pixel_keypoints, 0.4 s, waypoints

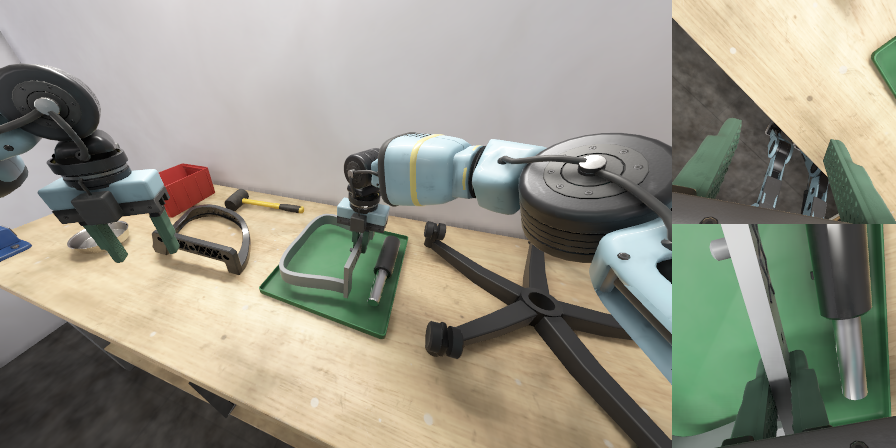R 62 58 572, 0 82 57, 93 21 -30, 11. L -306 40 361, 0 82 57, 96 -16 24, 64. Base. Head 0 35. Camera 484, 0 -82 -57

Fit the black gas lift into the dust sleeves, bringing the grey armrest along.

R547441335535515350544515366 L266431498 B500500500
